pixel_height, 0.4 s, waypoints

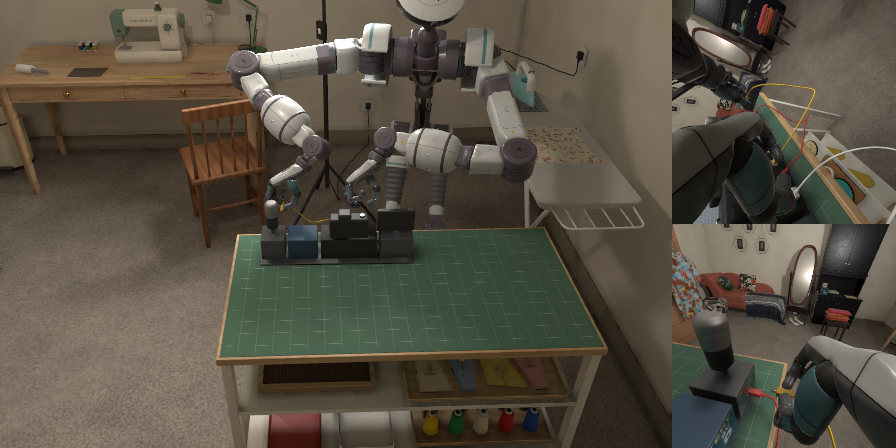R -202 1225 1808, -5 91 -42, -100 -1 8, 0, tips 25 43 133, 27 70 136, 9 56 79. L 87 1225 1818, 13 82 -56, 98 -18 -3, 10, tips 24 -37 133, 26 -80 135, 8 -54 92. Base. Camera 1319, 0 58 81, 100 1 0

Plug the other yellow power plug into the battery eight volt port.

R292222048500498499500t501511495i502489494m500500500 L378197120500500499501t500500500i500500500m500500500 B500500500
